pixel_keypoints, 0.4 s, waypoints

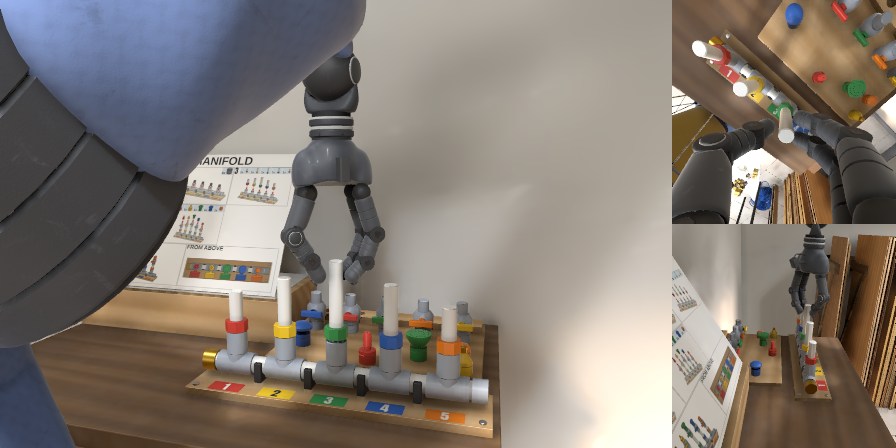R -4 61 722, 1 99 13, 93 -6 35, 22, tips 0 -23 177, 15 22 178, -15 22 178. Camera 1168, -1 -99 -14

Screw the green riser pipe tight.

R495435500485566502508562498t500505500i500495500m500496500
